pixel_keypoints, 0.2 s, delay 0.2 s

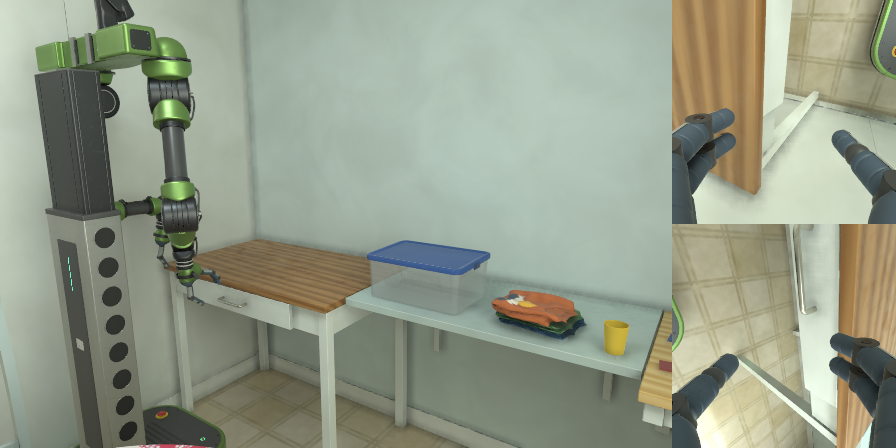R -478 253 1835, 44 64 63, 48 -76 43, 79, tips 0 -49 146, 12 48 147, -12 47 147. L -679 142 2072, 22 82 53, -56 55 -62, 84, tips 0 51 146, 12 -50 147, -12 -50 147. Base. Camera 1400, -2 -98 -20

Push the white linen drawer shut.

R353570499364617497381581500t500499500i500501500m500501500 L329514500330560498350536502t500500500i500499500m500499500 B500500500
